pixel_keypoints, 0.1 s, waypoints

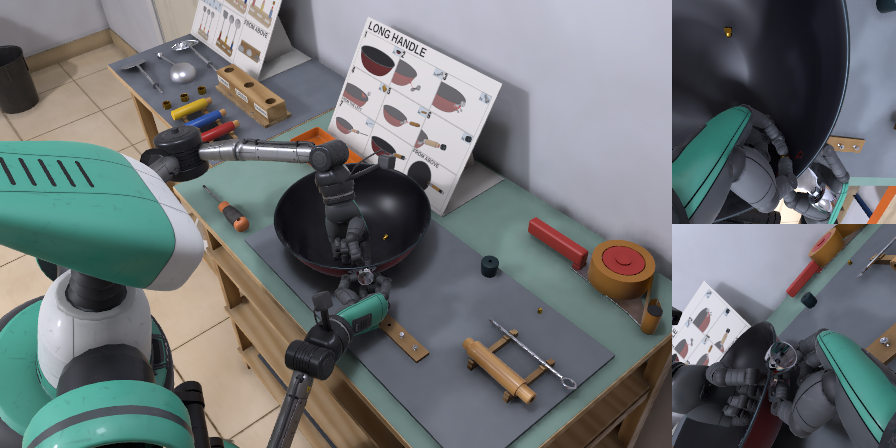R 49 91 1189, -7 -57 82, 100 -1 8, 0, tips 18 35 106, 19 55 108, 6 44 65, -10 42 58, -21 41 52. L 46 89 1187, 9 90 -42, -25 -39 -89, 0, tips 18 -36 106, 20 -55 108, 7 -44 63, -10 -41 57, -22 -41 51. Base. Camera 952, -8 -73 -68

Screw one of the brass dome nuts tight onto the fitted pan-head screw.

R533638500520572501531571501t501504498i501496498m500500501r500500500l500500500 L518485499522570500527574498t500491496i500508495m499499499r499499500l500500500 B500500500
